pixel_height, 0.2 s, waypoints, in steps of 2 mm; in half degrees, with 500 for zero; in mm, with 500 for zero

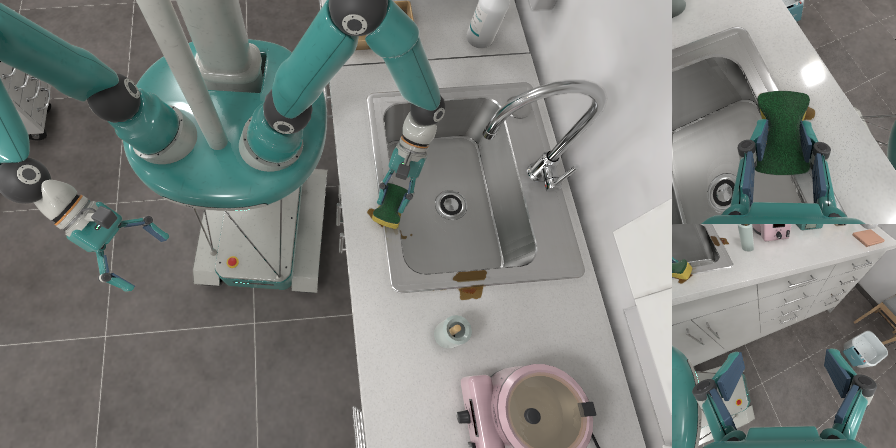R -332 795 218, 65 65 -40, -37 -18 -91, 96. L 138 981 419, -24 78 -57, -92 1 40, 40. Camera 1920, 1 94 35, 100 -1 0

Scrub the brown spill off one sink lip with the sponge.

R148262563 L375200469501500500498
